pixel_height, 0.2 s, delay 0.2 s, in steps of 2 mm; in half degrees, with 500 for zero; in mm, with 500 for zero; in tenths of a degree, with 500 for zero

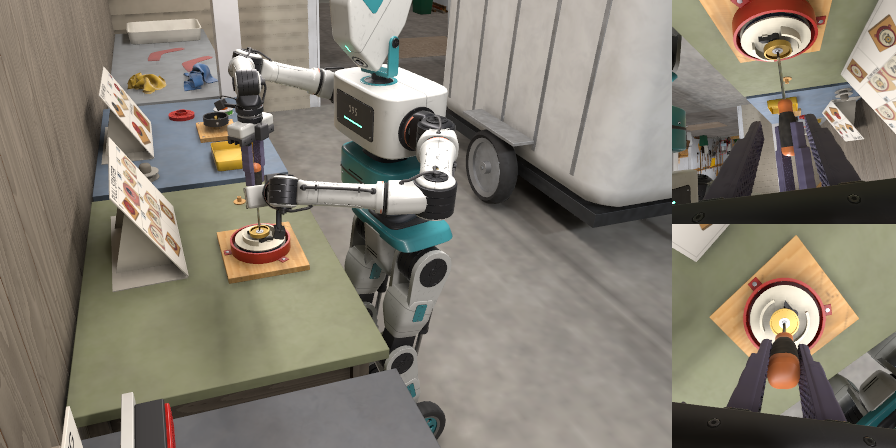R -215 654 1382, 0 100 0, 53 0 85, 29. L -173 641 1256, -26 47 84, -95 0 -30, 48. Base. Camera 1745, 0 50 87, 100 0 0

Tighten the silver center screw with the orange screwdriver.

R254179545500607500471 L264196552 B500500500
